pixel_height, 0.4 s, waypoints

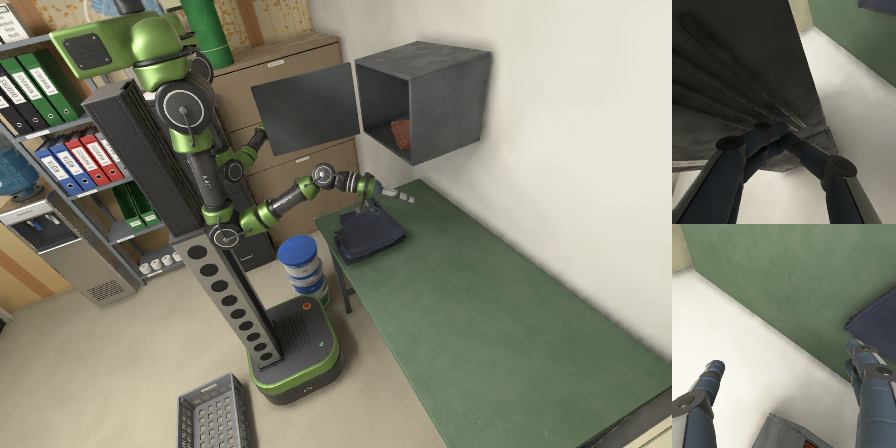R 77 594 785, 66 74 11, -67 51 54, 126, tips 0 -75 145, 12 74 147, -12 74 147. L -180 519 1325, 84 -10 -53, 37 82 44, 0, tips 0 4 144, 12 -4 146, -12 -6 146. Base. Camera 935, -12 63 77, 98 18 0

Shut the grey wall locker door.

R393204341500500500500t500500500i500500500m500500500 L319132415500496502500t500499500i500502499m500500500 B500500500
